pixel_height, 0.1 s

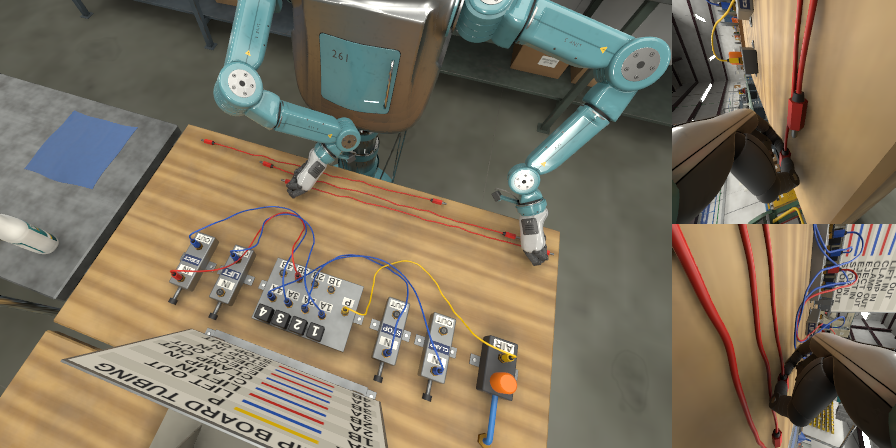R -136 803 499, -70 67 23, -31 0 -95, 3, tips 18 34 106, 19 61 107, 7 45 63. L 549 803 282, 71 67 -23, 31 0 95, 3, tips 18 -33 106, 18 -59 108, 6 -44 67. Base. Camera 806, 0 91 42, 100 0 0

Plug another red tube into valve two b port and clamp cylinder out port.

R289180012500500500497t503522487i503481487m500500499 L545251013500500500497t503479487i505520486m500500497 B500500500
